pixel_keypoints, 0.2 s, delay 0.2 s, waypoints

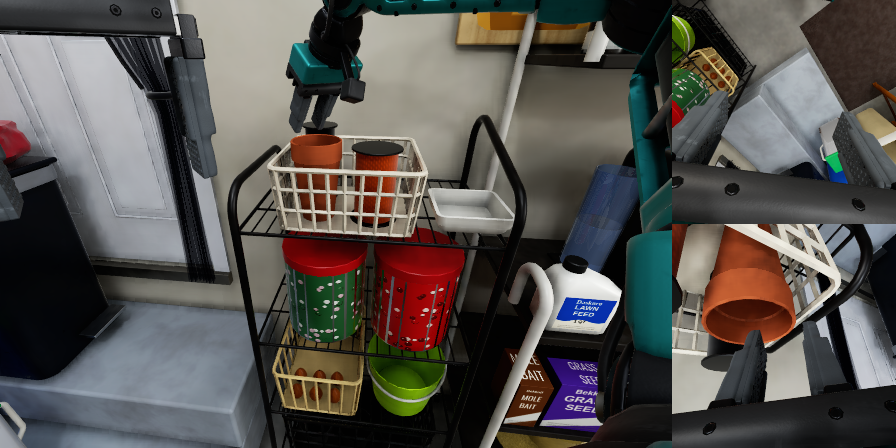R -49 -178 530, -33 50 80, -82 28 -51, 34. L -137 -33 192, 0 88 48, -79 30 -54, 94. Camera 308, 0 -88 -48

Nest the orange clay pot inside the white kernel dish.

R478299595 L187091503
